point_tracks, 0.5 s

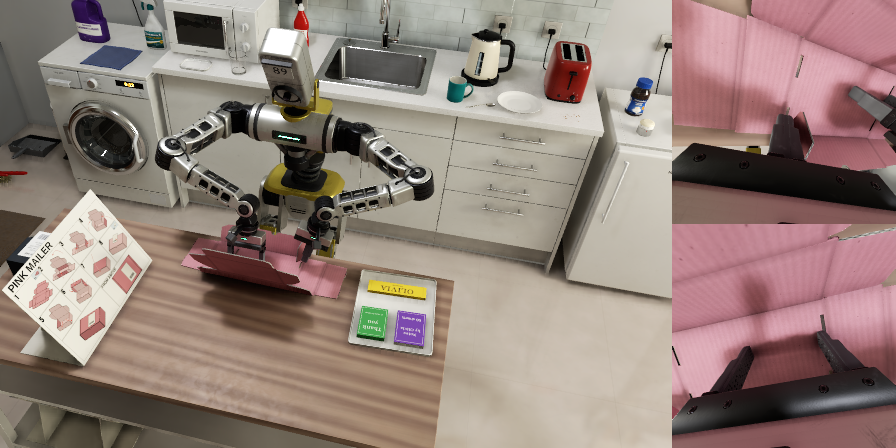R -288 131 1909, -9 90 43, -97 -18 16, 89. L -97 107 1901, -31 73 60, -92 -38 -1, 0. Base. Camera 1373, 3 -76 -65
0: (246.0, 230.5, 1.857)
1: (261.2, 267.3, 1.900)
2: (228.9, 260.8, 1.918)
10: (315.4, 229.1, 1.828)
11: (301.5, 255.4, 1.901)
12: (307.3, 257.8, 1.901)
base: (0.000, 0.000, 0.000)

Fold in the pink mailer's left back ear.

0: (246.0, 233.2, 1.865)
1: (261.4, 269.5, 1.909)
2: (229.0, 263.2, 1.926)
10: (332.0, 240.3, 1.790)
11: (314.8, 269.3, 1.847)
12: (320.6, 272.6, 1.844)
